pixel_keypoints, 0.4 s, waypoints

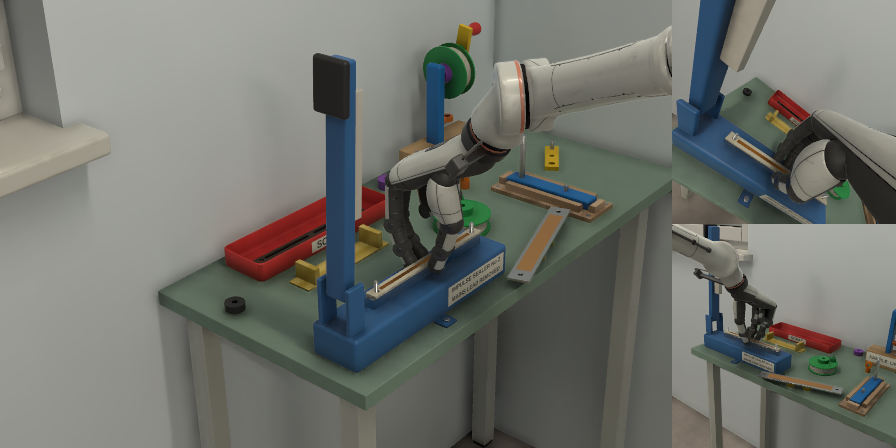R 122 44 1531, 4 88 47, -74 -29 61, 12, tips 21 49 176, 34 82 178, 8 82 178, -15 61 79, -31 60 72. Camera 831, -4 -89 -46

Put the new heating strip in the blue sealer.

R587428501599552500577540501t500498500i500502500m500502500r500500500l501500500
